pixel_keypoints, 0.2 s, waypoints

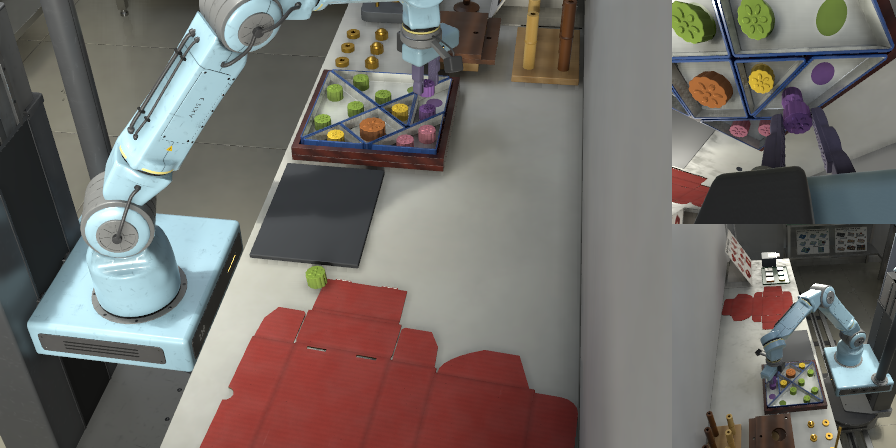R 148 -242 1619, 5 77 64, 72 -47 51, 28. Camera 942, -6 -77 -64

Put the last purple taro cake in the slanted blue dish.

R592193518584291517598277516
